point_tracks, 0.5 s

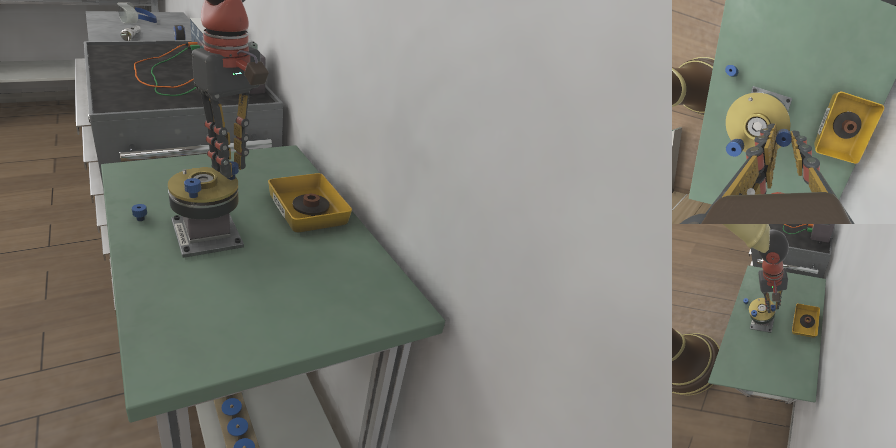R -176 -108 821, -8 84 54, 72 -32 61, 22. Camera 507, 9 -84 -54
0: (227.1, 87.5, 0.756)
1: (218.7, 161.5, 0.808)
2: (240.3, 155.3, 0.834)

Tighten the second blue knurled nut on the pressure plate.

0: (227.4, 87.4, 0.756)
1: (224.1, 156.9, 0.823)
2: (234.7, 159.6, 0.819)
